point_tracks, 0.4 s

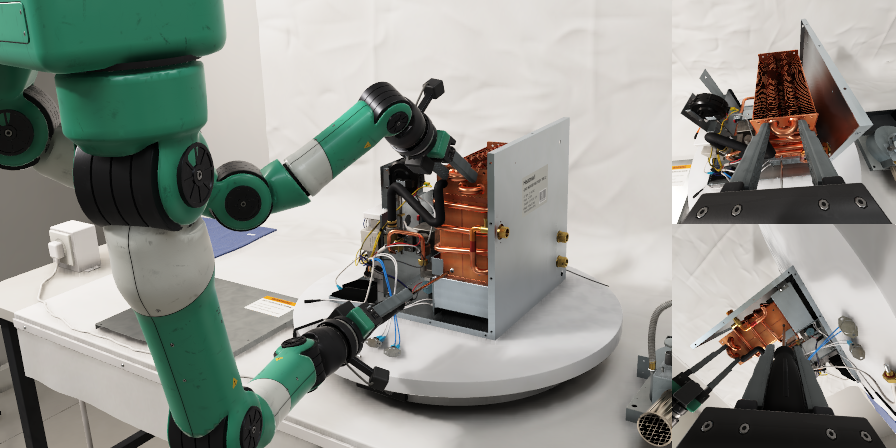R 100 125 1263, 61 -28 74, -46 64 62, 27. L 200 -83 1309, 54 32 78, 79 14 -60, 42. Base. Camera 689, -6 -95 -30
0: (352.5, 330.2, 1.175)
1: (405.0, 293.0, 1.249)
2: (390.0, 310.2, 1.278)
10: (423.1, 143.6, 1.216)
11: (472.4, 174.7, 1.291)
12: (439.6, 171.0, 1.328)
base: (0.000, 0.000, 0.000)

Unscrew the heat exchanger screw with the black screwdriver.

0: (353.4, 329.7, 1.175)
1: (403.6, 303.6, 1.258)
2: (393.1, 298.9, 1.269)
10: (423.3, 143.5, 1.218)
11: (470.1, 174.2, 1.295)
12: (442.2, 171.0, 1.327)
